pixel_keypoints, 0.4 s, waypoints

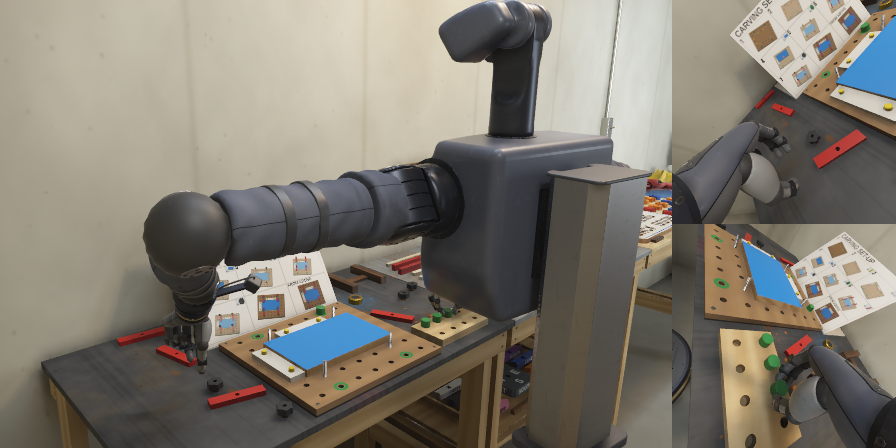R 293 224 1490, 0 96 26, -100 0 1, 17, tips 15 31 124, 24 64 125, 6 63 124, -10 40 63, -21 39 57. L -260 255 1073, 0 96 26, 44 24 -86, 38, tips 15 -20 124, 24 -73 125, 6 -73 126, -10 -40 66, -21 -39 60. Base. Camera 628, 0 -96 -26

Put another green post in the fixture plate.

R613559499614623499606623499t501509497i499494499m500495499r500500496l500500497 L358612500366710502359692498t501500500i500501500m500500500l501500500
